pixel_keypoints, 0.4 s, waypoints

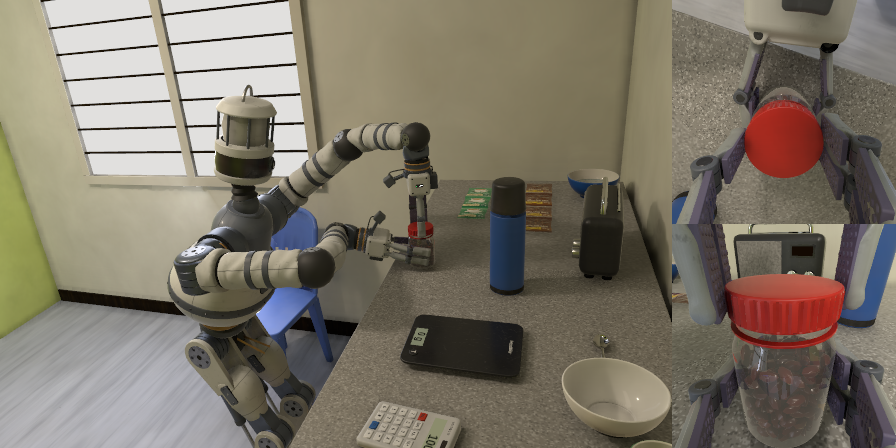R 228 67 1401, 98 16 -10, -16 39 -91, 64. L 216 3 1375, 11 92 38, 4 -38 92, 63. Camera 655, -10 -92 -38

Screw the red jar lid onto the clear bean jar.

R541527500586529497585547504 L580436500593495486572509515
